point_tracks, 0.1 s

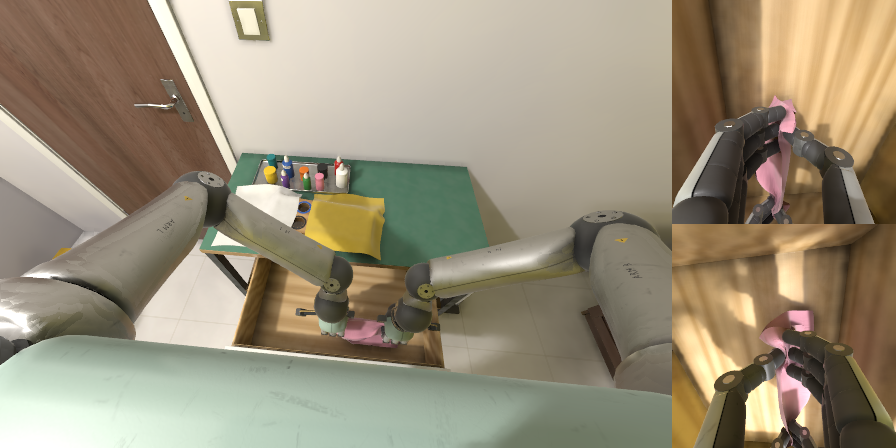R 163 298 736, 1 47 88, -10 88 -47, 2, tips 0 -8 143, 23 8 145, 0 12 147, -23 8 145. L -4 282 748, 2 47 88, 10 -88 47, 1, tips 0 8 143, 23 -7 145, 0 -11 146, -23 -8 146. Base. Head 5 56. Camera 1491, 0 -56 -83
0: (399.8, 319.6, 0.630)
1: (390.8, 321.2, 0.741)
2: (390.8, 329.2, 0.731)
3: (0.000, -0.008, 0.143)
4: (0.023, 0.008, 0.145)
5: (0.000, 0.012, 0.147)
6: (-0.023, 0.008, 0.145)
10: (332.4, 311.6, 0.642)
11: (334.1, 314.5, 0.753)
12: (333.4, 322.0, 0.743)
13: (0.000, 0.008, 0.143)
14: (0.023, -0.007, 0.145)
15: (0.000, -0.011, 0.146)
16: (-0.023, -0.008, 0.146)
base: (0.000, 0.000, 0.000)
head: (0.088, 0.977)

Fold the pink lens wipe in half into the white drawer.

0: (398.7, 317.9, 0.641)
1: (390.1, 318.6, 0.753)
2: (390.1, 325.8, 0.744)
3: (0.000, -0.005, 0.142)
5: (0.000, 0.008, 0.146)
6: (-0.023, 0.009, 0.146)
10: (333.1, 309.9, 0.654)
11: (334.6, 311.7, 0.766)
12: (334.0, 318.7, 0.757)
13: (0.000, 0.005, 0.142)
15: (0.000, -0.008, 0.145)
16: (-0.023, -0.008, 0.145)
